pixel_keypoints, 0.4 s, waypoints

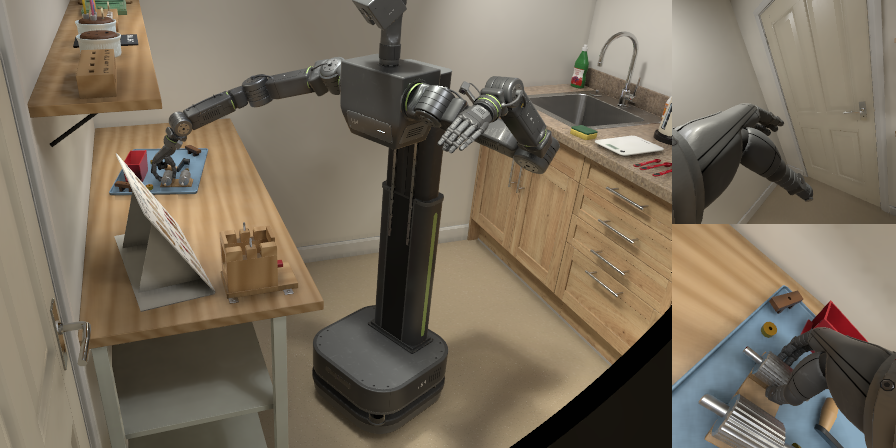R -603 -169 2188, 15 87 47, -98 17 0, 36, tips 13 15 105, 20 64 105, 6 64 105, -9 34 56, -18 33 50. L 241 -172 1344, -61 77 19, 28 -2 96, 81, tips 13 10 103, 18 -89 104, 3 -90 105, -11 -90 102, -24 -88 86. Base. Camera 924, 2 -88 -47

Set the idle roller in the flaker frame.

R321381500337427500326430500t501511498i500493499m500494499r500500499l500500499 L643316500 B500500500
